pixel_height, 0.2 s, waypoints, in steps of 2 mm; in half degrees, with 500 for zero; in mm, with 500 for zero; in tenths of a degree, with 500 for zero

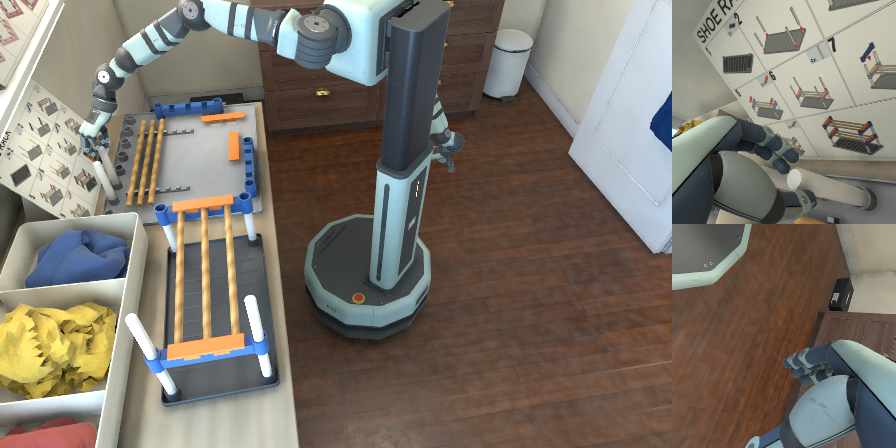R 404 1296 1506, 43 84 34, -85 25 45, 81, tips 13 -10 103, 18 89 104, 3 90 105, -11 90 102. L -658 878 1091, 0 100 0, 57 0 82, 26, tips 13 -20 105, 20 -59 105, 5 -59 106, -8 -34 55. Base. Camera 1854, 0 74 67, 100 0 0

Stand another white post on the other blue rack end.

R439163279499500500500 L101151480500500500483t500491499i500508500m500510499r500500499 B500500500
